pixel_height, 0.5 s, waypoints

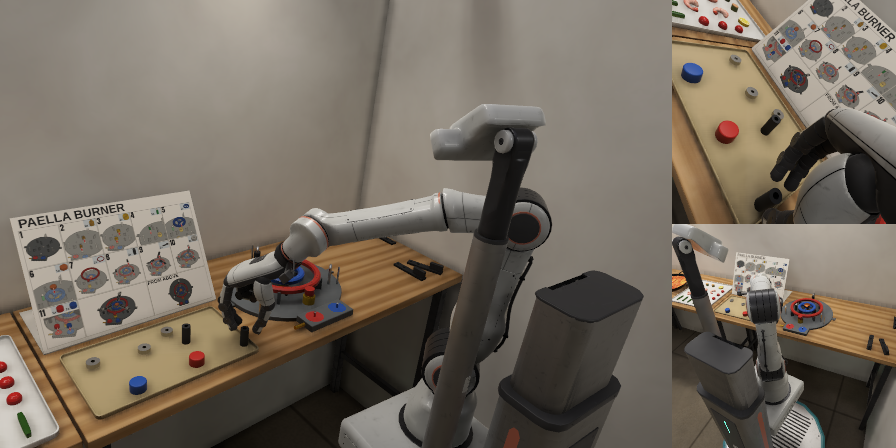R -128 696 1006, 0 100 1, -96 0 27, 32, tips 21 40 177, 33 93 178, 9 93 178, -14 57 94, -31 56 84. Base. Camera 760, 5 39 92, 99 -12 0

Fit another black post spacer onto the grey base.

R245327049500498501482t501509500i500490500m500490500r500500500l500500500 B500500500
